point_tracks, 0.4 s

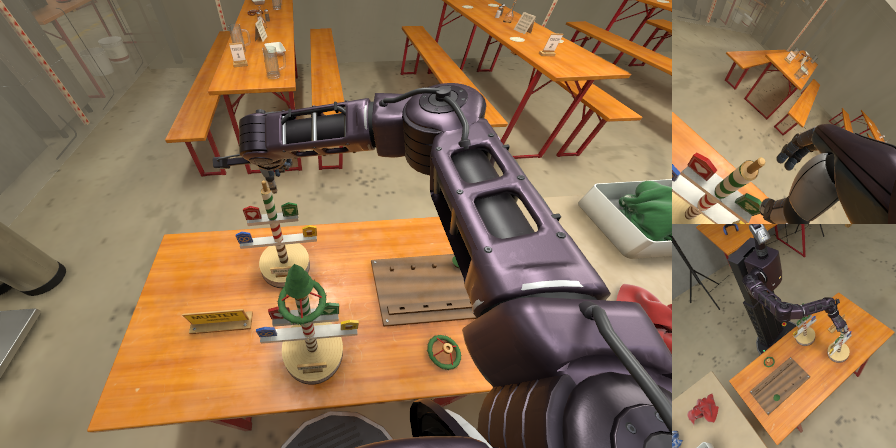R -140 -98 629, 0 62 79, -11 -78 61, 40, tips 13 13 104, 20 66 105, 6 66 105, -8 34 55, -18 33 49. Base. Head -20 50. Camera 798, 0 -64 -77
0: (262.5, 133.6, 0.535)
1: (273.0, 189.1, 0.611)
2: (273.7, 170.9, 0.647)
3: (0.013, 0.013, 0.104)
4: (0.020, 0.066, 0.105)
5: (0.006, 0.066, 0.105)
6: (-0.008, 0.034, 0.055)
7: (-0.018, 0.033, 0.049)
base: (0.000, 0.000, 0.000)
head: (-0.348, 0.873)

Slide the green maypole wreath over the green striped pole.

0: (312.8, 156.5, 0.562)
1: (315.7, 207.2, 0.638)
2: (316.7, 188.7, 0.675)
3: (0.012, 0.013, 0.104)
6: (-0.008, 0.033, 0.056)
7: (-0.018, 0.033, 0.050)
base: (0.000, 0.000, -0.001)
head: (-0.349, 0.873)
